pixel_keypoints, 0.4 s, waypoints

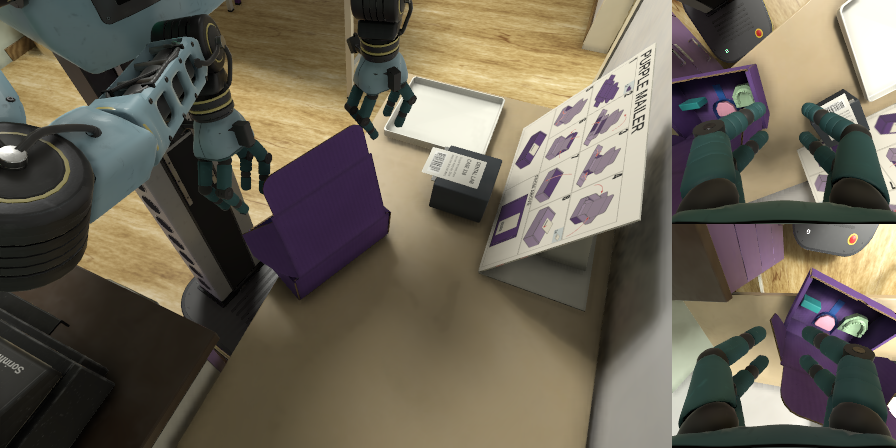R -142 -46 654, 17 77 61, 47 -61 64, 36, tips 19 -26 131, 19 26 131, -19 26 131, -19 -26 131. L 81 -186 766, 9 60 79, 87 -44 23, 36, tips 19 26 131, 19 -27 131, -19 -26 132, -19 26 131. Base. Camera 1535, -5 -56 -83

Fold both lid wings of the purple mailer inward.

R386373514401485533430451515i500501500m500500500r500500500 L505273483533359467504382466t500500500i500500500m500500500r500500500 B500500500
